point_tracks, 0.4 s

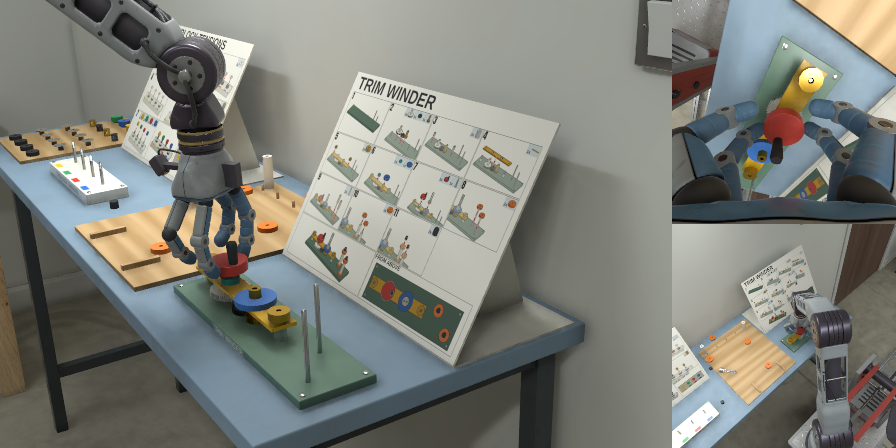R -159 44 1173, 8 94 34, 49 -33 80, 50, tips 18 -33 132, 18 33 132, -18 31 147, -18 -32 147. Base. Camera 1335, -4 -94 -35
0: (204.6, 169.9, 1.133)
1: (200.0, 265.3, 1.145)
2: (231.4, 246.6, 1.201)
3: (0.018, -0.033, 0.132)
4: (0.018, 0.033, 0.132)
5: (-0.018, 0.031, 0.147)
6: (-0.018, -0.032, 0.147)
base: (0.000, 0.000, 0.000)

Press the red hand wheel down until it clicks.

0: (205.2, 175.8, 1.136)
1: (200.7, 270.9, 1.148)
2: (231.9, 252.0, 1.204)
4: (0.018, 0.034, 0.132)
5: (-0.018, 0.017, 0.144)
6: (-0.018, -0.017, 0.144)
